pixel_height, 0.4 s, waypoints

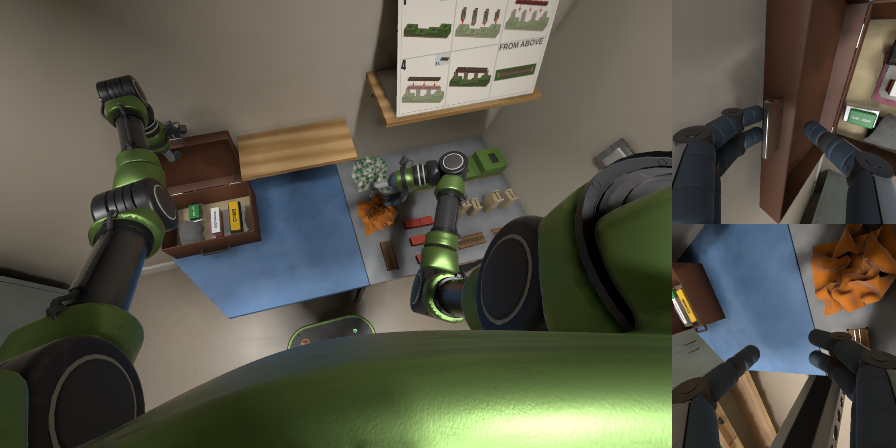R 142 776 442, -50 87 1, 87 50 -2, 46, tips 0 -32 145, 12 31 147, -12 31 147. L -509 694 587, -12 87 49, 20 50 -84, 37, tips 0 28 146, 12 -27 147, -12 -26 147. Base. Camera 1027, 0 91 41, 100 0 0

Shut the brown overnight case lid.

R379197251500500500501t500501500i500499500m500500500 L174150334496500499499t500499500i500502500m500500500 B500500500
